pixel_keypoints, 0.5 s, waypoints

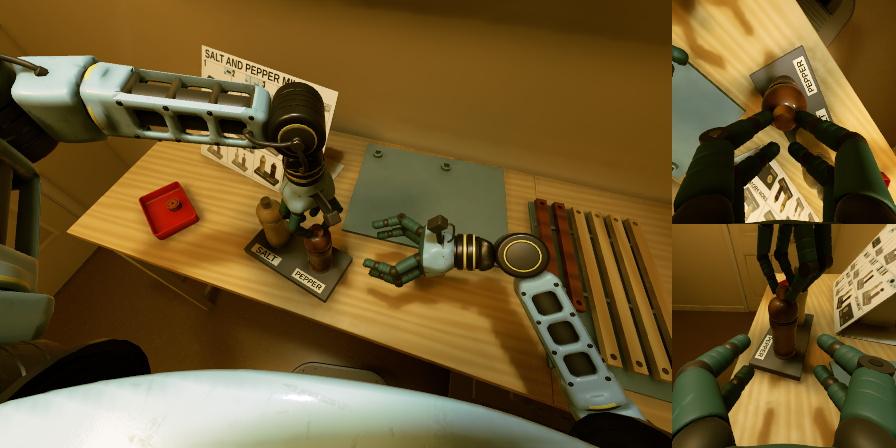R 79 46 502, -89 0 45, 26 -82 52, 65, tips 19 -41 131, 19 41 131, -19 40 131, -19 -41 131. L -45 -5 508, 0 54 84, -86 42 -27, 19, tips 19 17 131, 19 -18 131, -19 -12 129, -19 12 129. Base. Camera 607, 0 -54 -84

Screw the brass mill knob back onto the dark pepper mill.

R609540499536567498544505503t500500500i500500500m500500500r500500500 L471430501463499503490488499t500508500i500493499m500491501r500509501 B500500500
